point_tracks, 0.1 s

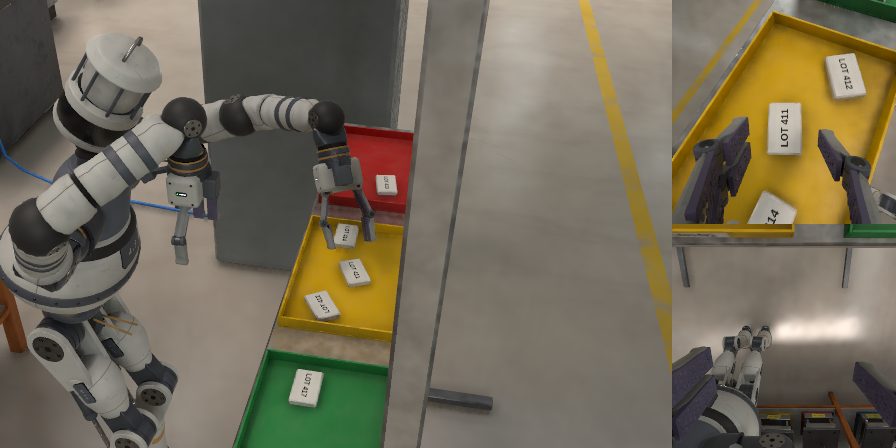R -241 27 1328, -4 81 59, -16 57 -80, 120. L 26 25 1494, 19 98 5, -95 20 -23, 65. Camera 1972, 4 -81 -59
0: (188.8, 179.5, 1.257)
1: (206.2, 215.5, 1.384)
2: (180.8, 264.0, 1.272)
10: (336.8, 174.5, 1.488)
11: (327.4, 240.4, 1.484)
12: (369.6, 231.6, 1.503)

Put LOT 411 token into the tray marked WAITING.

0: (188.7, 179.5, 1.257)
1: (206.1, 215.4, 1.384)
2: (180.7, 264.0, 1.272)
10: (338.0, 176.1, 1.484)
11: (329.1, 242.3, 1.483)
12: (371.6, 232.9, 1.500)
